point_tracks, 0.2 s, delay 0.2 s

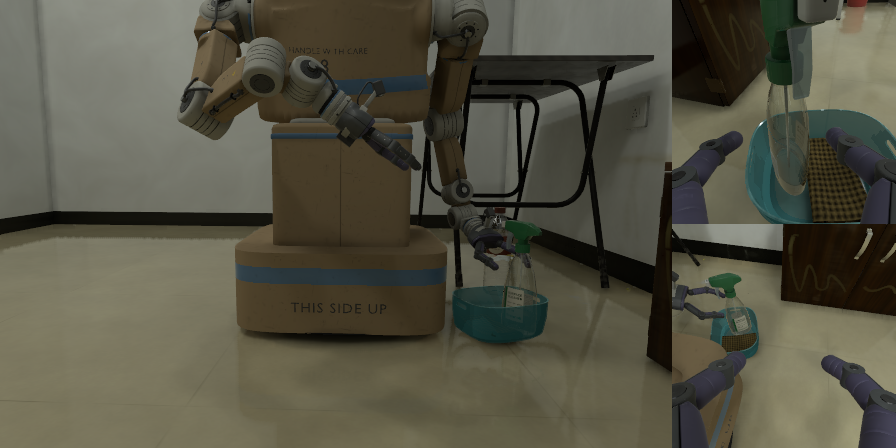R 130 -109 804, 80 59 12, 7 11 -99, 68, tips 0 -42 146, 0 42 147. L 420 97 1063, 25 50 -83, -96 4 -27, 75, tips 0 46 146, 0 -45 147. Camera 385, 0 -99 -13
0: (354.3, 122.1, 0.789)
1: (401.2, 163.5, 0.847)
2: (412.3, 162.5, 0.761)
3: (0.000, -0.042, 0.146)
4: (0.000, 0.042, 0.147)
10: (482.8, 237.1, 1.163)
11: (492.3, 264.6, 1.051)
12: (525.9, 262.1, 1.076)
13: (0.000, 0.046, 0.146)
14: (0.000, -0.045, 0.147)

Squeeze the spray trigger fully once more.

0: (354.3, 122.1, 0.789)
1: (401.1, 163.6, 0.848)
2: (412.3, 162.5, 0.760)
4: (0.000, 0.042, 0.146)
10: (471.5, 209.7, 1.207)
11: (479.3, 233.0, 1.095)
12: (512.1, 231.4, 1.121)
14: (0.000, -0.046, 0.147)
